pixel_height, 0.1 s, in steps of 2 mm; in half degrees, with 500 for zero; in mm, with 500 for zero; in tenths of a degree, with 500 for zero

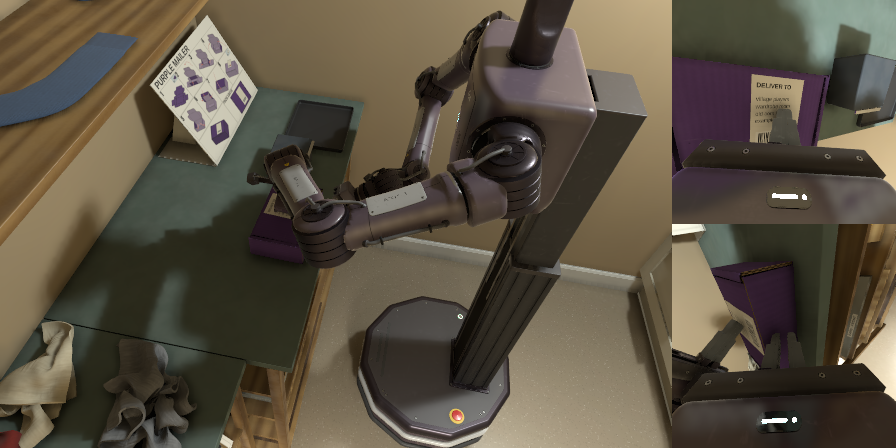R 0 978 883, -80 60 -3, 60 79 -17, 10. L -94 941 904, -9 89 45, 20 -43 88, 0. Base. Camera 1823, 3 75 66, 100 -4 0

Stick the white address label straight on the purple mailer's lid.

R321217423500500500501 L297204439499501499501 B500500500
